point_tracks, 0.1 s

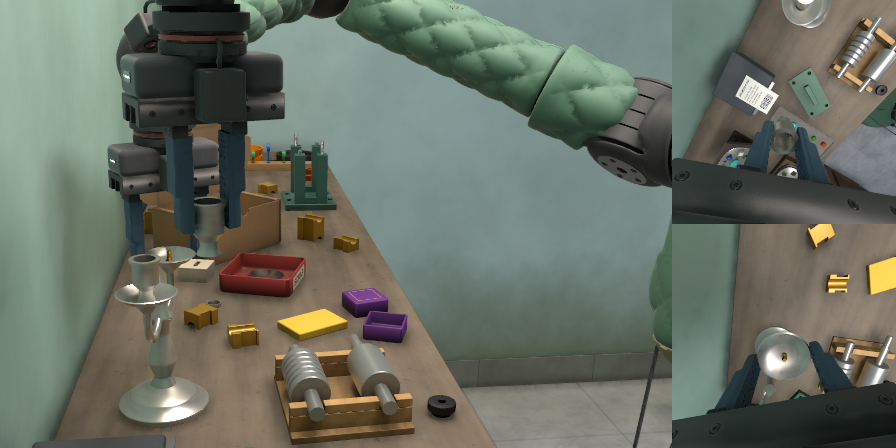R -188 29 896, -2 96 28, 84 -14 53, 59. L -99 -8 618, -1 96 28, 88 -12 46, 26. Base. Camera 436, 2 -96 -27
0: (162.6, 142.8, 0.863)
1: (133.0, 254.1, 0.875)
2: (200.0, 243.2, 0.917)
10: (201.9, 54.3, 0.584)
11: (234.6, 209.3, 0.628)
12: (178.0, 216.0, 0.607)
base: (0.000, 0.000, 0.000)

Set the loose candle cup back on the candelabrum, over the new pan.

0: (162.5, 143.0, 0.863)
1: (135.1, 254.0, 0.877)
2: (198.1, 243.7, 0.916)
10: (202.1, 53.8, 0.585)
11: (232.5, 209.0, 0.627)
12: (180.7, 215.1, 0.608)
